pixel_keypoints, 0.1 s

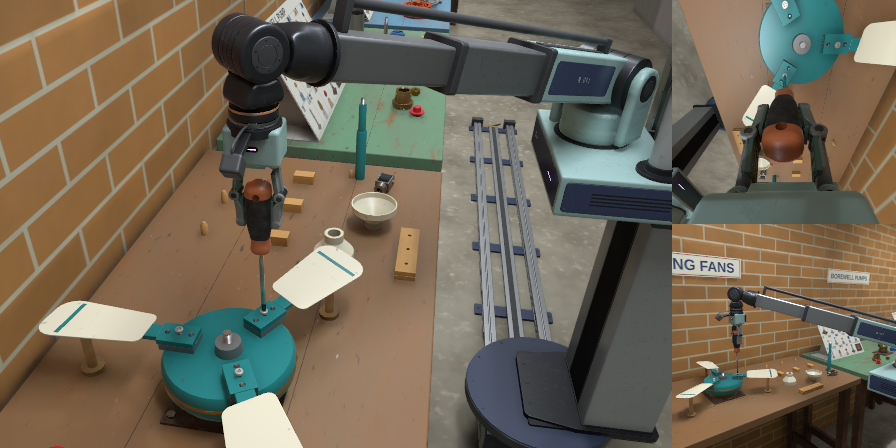R -104 -14 840, -2 84 54, -99 -9 10, 35. Base. Camera 1601, 2 -84 -54

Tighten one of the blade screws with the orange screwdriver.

R419367501436495491410479510 B500500500
